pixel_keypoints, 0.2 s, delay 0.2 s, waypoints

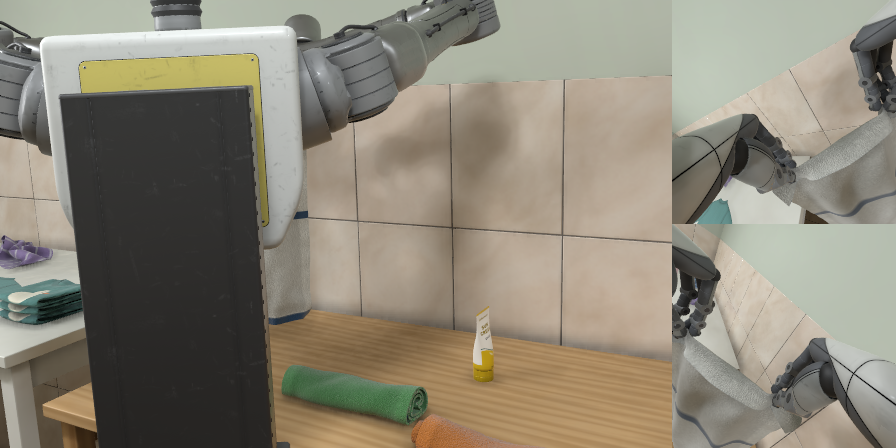R -113 -221 1662, -5 93 37, -17 -37 91, 0, tips 17 42 135, 26 56 136, 4 54 135, -11 51 132. L -289 -206 1647, 10 92 38, 6 37 -93, 0, tips 17 -42 135, 26 -57 136, 9 -57 136, -11 -52 132. Base. Camera 592, -5 -98 -19

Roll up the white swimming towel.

R442246490442329491441325491t506544475i492474487m501488493 L351252496361335497361332497t507454474i494525487m496515492r500500500 B500500500
